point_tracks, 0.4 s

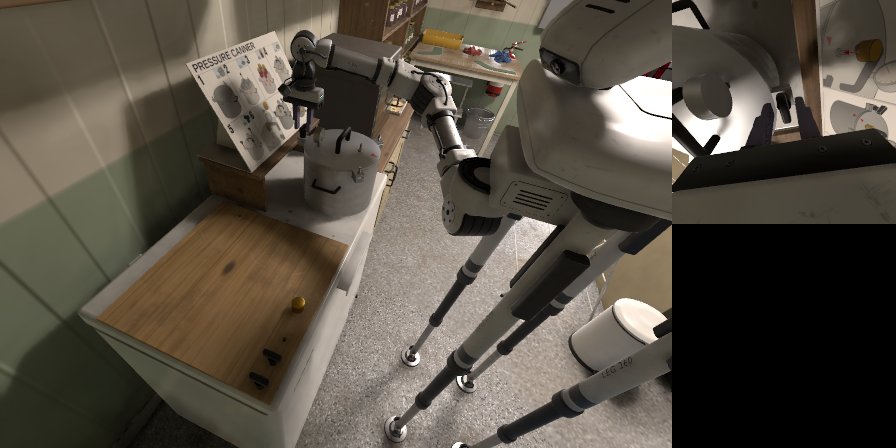R -104 -308 955, -9 71 70, -93 -31 19, 30. Base. Camera 1528, 9 -71 -69
0: (302.6, 85.9, 0.871)
1: (309.2, 127.0, 0.950)
2: (294.8, 123.1, 0.960)
base: (0.000, 0.000, 0.000)

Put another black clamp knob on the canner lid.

0: (298.4, 81.0, 0.824)
1: (306.0, 124.3, 0.905)
2: (290.2, 121.0, 0.911)
